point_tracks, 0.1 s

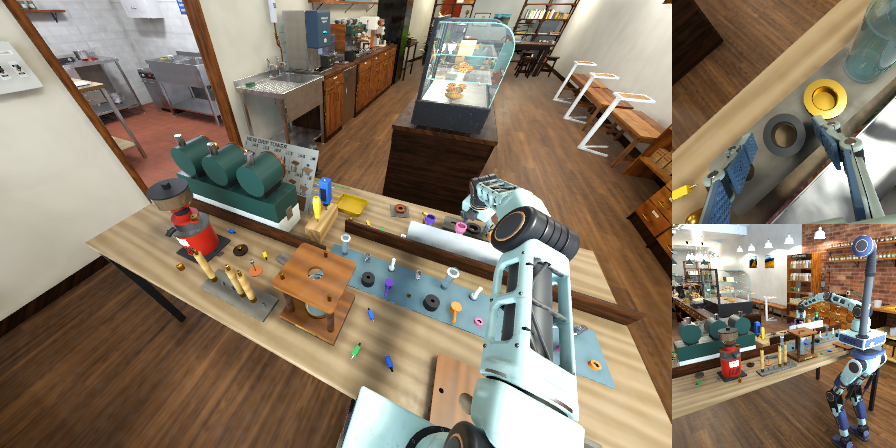R 576 1 924, 41 42 81, 57 57 -59, 76. Base. Head 25 44. Camera 724, 0 -72 -69
0: (477.6, 209.5, 0.827)
1: (463.9, 216.7, 0.952)
2: (485.8, 230.1, 0.896)
base: (0.000, 0.000, 0.000)
head: (0.437, 0.768)

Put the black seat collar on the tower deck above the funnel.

0: (477.0, 211.2, 0.837)
1: (463.7, 218.0, 0.963)
2: (485.3, 231.3, 0.906)
